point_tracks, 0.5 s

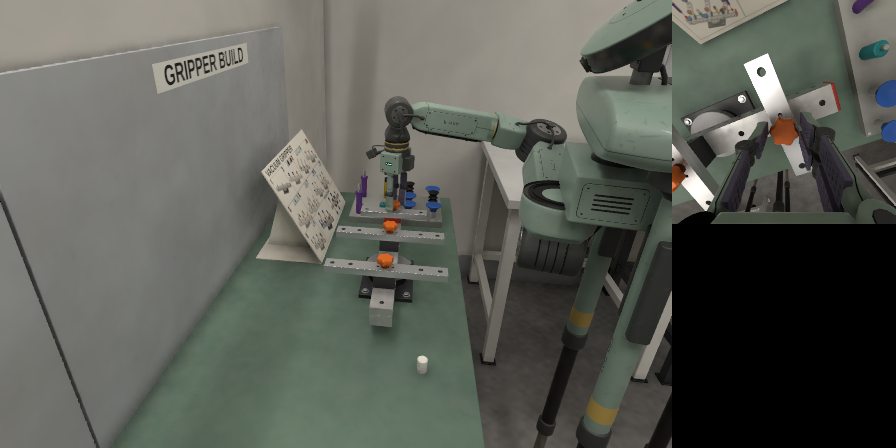R 160 -63 1208, 1 89 45, 53 -39 75, 40. Base. Camera 644, -1 -89 -45
0: (394.9, 158.7, 1.154)
1: (387.9, 204.1, 1.186)
2: (397.3, 196.6, 1.231)
base: (0.000, 0.000, 0.000)

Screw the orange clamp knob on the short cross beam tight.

0: (395.0, 158.9, 1.153)
1: (400.2, 204.0, 1.185)
2: (385.8, 197.0, 1.229)
